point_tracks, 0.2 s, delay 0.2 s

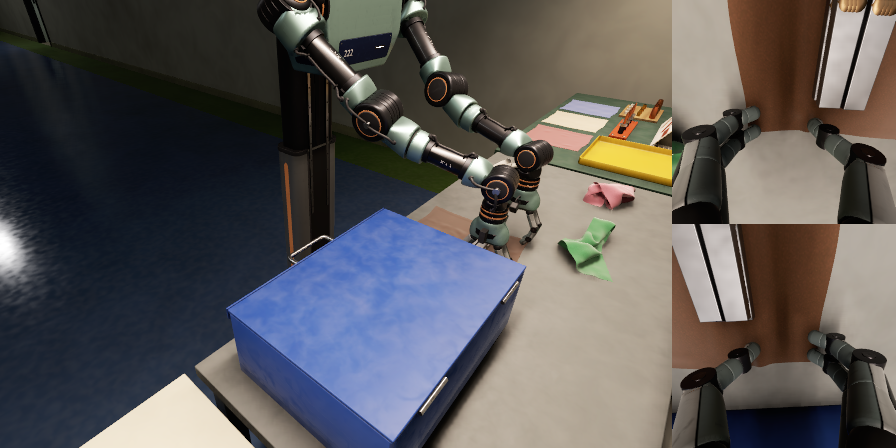R 361 112 983, 1 85 52, 75 34 -56, 52, tips 0 -35 145, 12 34 147, -12 34 147. L 501 27 1119, 1 85 53, -75 -35 56, 52, tips 0 35 145, 12 -34 147, -12 -34 147. Base. Camera 1458, 0 -84 -54
0: (489.0, 227.2, 0.920)
1: (465.9, 262.1, 1.004)
2: (493.6, 273.8, 0.963)
3: (0.000, -0.035, 0.145)
4: (0.012, 0.034, 0.147)
5: (-0.012, 0.034, 0.147)
10: (521.8, 194.9, 1.055)
11: (499.0, 227.9, 1.139)
12: (524.4, 237.0, 1.098)
13: (0.000, 0.035, 0.145)
14: (0.012, -0.034, 0.147)
15: (-0.012, -0.034, 0.147)
base: (0.000, 0.000, 0.000)

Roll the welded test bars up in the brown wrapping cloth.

0: (488.8, 228.2, 0.922)
1: (465.8, 263.0, 1.005)
2: (493.4, 274.7, 0.964)
3: (0.000, -0.035, 0.146)
10: (521.8, 195.7, 1.056)
11: (499.1, 228.6, 1.139)
12: (524.4, 237.7, 1.099)
14: (0.012, -0.034, 0.146)
15: (-0.012, -0.034, 0.146)
